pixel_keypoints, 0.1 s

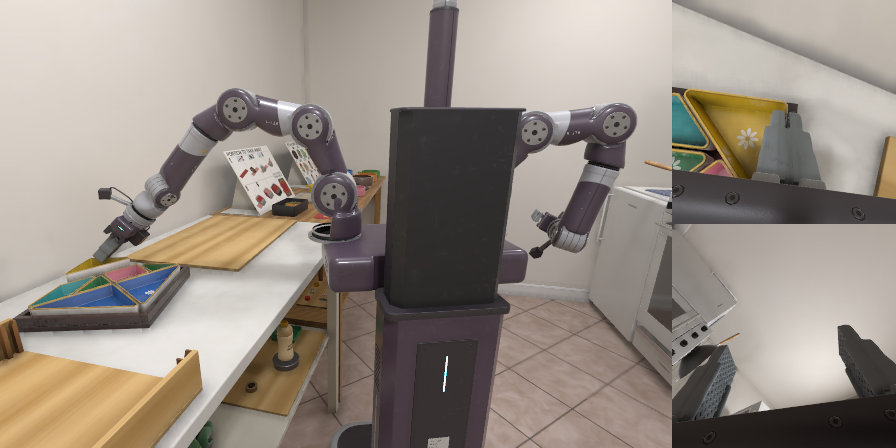R 660 -4 1088, 37 -17 91, -82 -52 23, 94. L -573 76 875, -71 70 9, -6 -19 98, 2. Base. Camera 382, 0 -96 -27

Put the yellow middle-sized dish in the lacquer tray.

R721507500 L300502504270551500267553508 B500500500
